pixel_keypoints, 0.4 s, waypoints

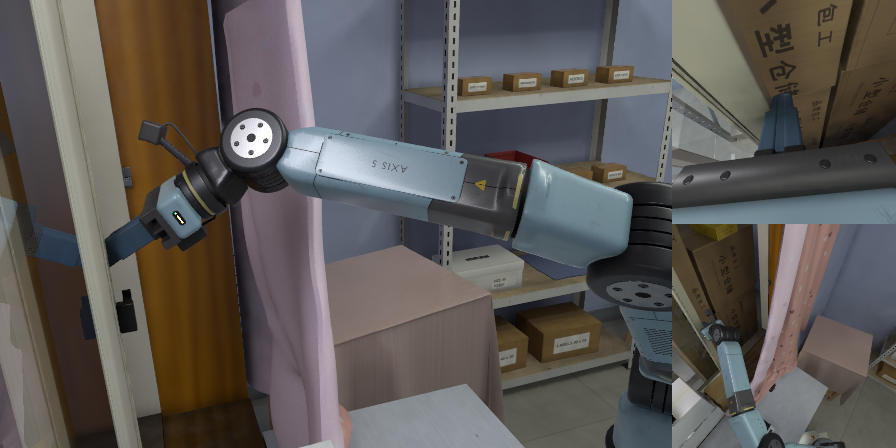R -274 37 704, -84 55 0, -22 -32 92, 0. Camera 1606, -4 -94 -34

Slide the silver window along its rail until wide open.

R351473485266567480268555486
